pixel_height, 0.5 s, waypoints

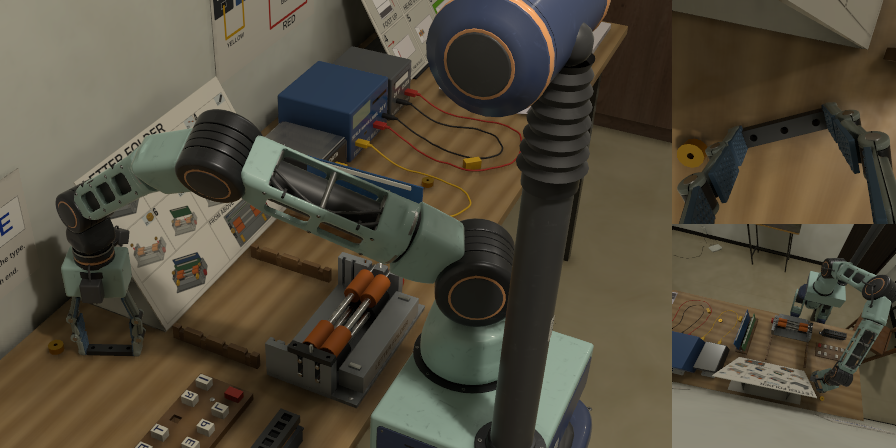R -381 1130 1230, 0 100 0, 100 0 -3, 77. Base. Camera 1150, 0 58 81, 100 0 0

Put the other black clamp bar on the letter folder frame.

R113304100500505500490 B500500500
